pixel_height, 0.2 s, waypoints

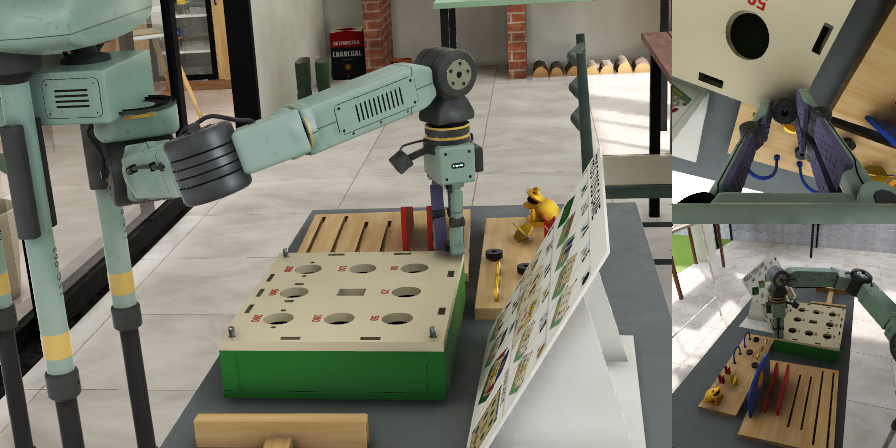R 133 507 1556, 0 100 0, -21 0 98, 25. Base. Camera 611, -2 29 96, 100 7 0

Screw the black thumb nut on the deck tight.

R452238104500502500475
